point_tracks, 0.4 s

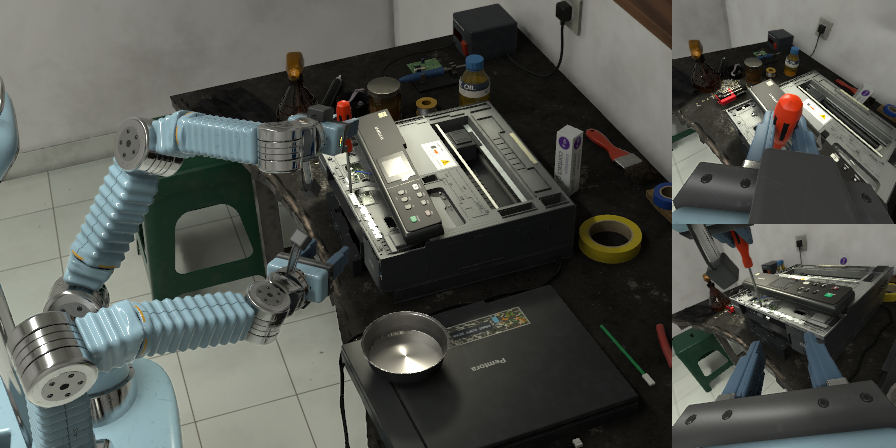R -15 48 1784, 42 -38 82, 91 20 -37, 48. L 14 -172 1888, 46 -23 86, 88 24 -40, 24. Camera 1298, -7 -79 -62
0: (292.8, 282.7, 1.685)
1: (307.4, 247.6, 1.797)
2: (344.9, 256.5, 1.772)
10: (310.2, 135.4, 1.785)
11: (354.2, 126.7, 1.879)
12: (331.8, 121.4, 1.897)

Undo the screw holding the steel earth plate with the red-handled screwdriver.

0: (293.3, 282.7, 1.686)
1: (307.7, 247.6, 1.798)
2: (345.3, 256.5, 1.772)
10: (308.6, 128.6, 1.781)
11: (349.0, 120.3, 1.878)
12: (338.9, 117.7, 1.887)
